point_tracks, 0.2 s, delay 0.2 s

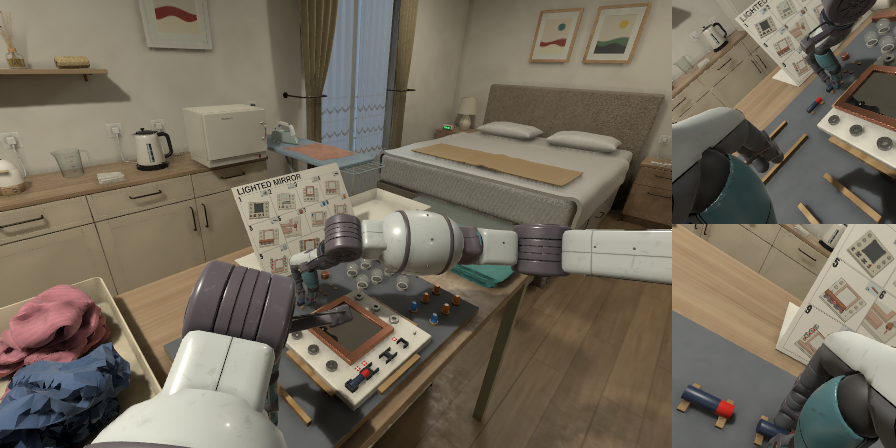R -80 190 887, -4 89 45, -61 -38 70, 0, tips 22 42 153, 25 70 156, 9 54 85. L -116 227 505, -2 90 44, 40 41 -82, 119, tips 21 12 152, 30 -128 154, 6 -128 154. Base. Camera 599, 2 -90 -44
0: (304.6, 256.5, 0.833)
1: (306.8, 297.0, 0.880)
2: (302.6, 293.0, 0.894)
3: (0.022, 0.042, 0.153)
4: (0.025, 0.070, 0.156)
5: (0.009, 0.054, 0.085)
10: (250.7, 312.0, 0.452)
11: (268.4, 415.2, 0.448)
12: (249.0, 341.8, 0.562)
13: (0.021, 0.012, 0.152)
14: (0.030, -0.128, 0.154)
15: (0.006, -0.128, 0.154)
base: (0.000, 0.000, 0.000)

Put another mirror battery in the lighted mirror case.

0: (304.2, 255.6, 0.832)
1: (306.4, 296.3, 0.879)
2: (302.3, 292.3, 0.893)
3: (0.022, 0.049, 0.151)
4: (0.026, 0.060, 0.153)
5: (0.009, 0.054, 0.079)
10: (250.4, 311.7, 0.452)
11: (268.0, 414.8, 0.449)
12: (248.7, 341.6, 0.562)
13: (0.022, 0.012, 0.152)
